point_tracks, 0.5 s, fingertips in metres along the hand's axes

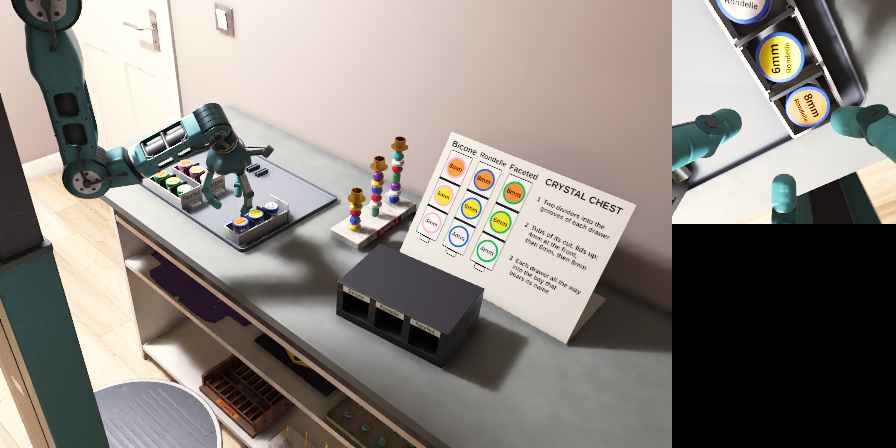R -244 -54 1436, -3 82 57, -22 55 -81, 61, tips 0 -41 153, 38 22 153, -27 16 153. Base. Camera 1728, 3 -82 -57
0: (227.1, 154.6, 1.368)
1: (236.7, 191.3, 1.468)
2: (224.1, 209.2, 1.403)
3 thumb: (0.000, -0.041, 0.153)
4 index: (0.038, 0.022, 0.153)
5 middle: (-0.027, 0.016, 0.153)
base: (0.000, 0.000, 0.000)

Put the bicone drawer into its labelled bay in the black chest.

0: (227.1, 154.6, 1.368)
1: (237.5, 190.2, 1.473)
2: (223.3, 210.4, 1.399)
3 thumb: (0.000, -0.044, 0.153)
5 middle: (-0.038, 0.022, 0.153)
base: (0.000, 0.000, 0.001)
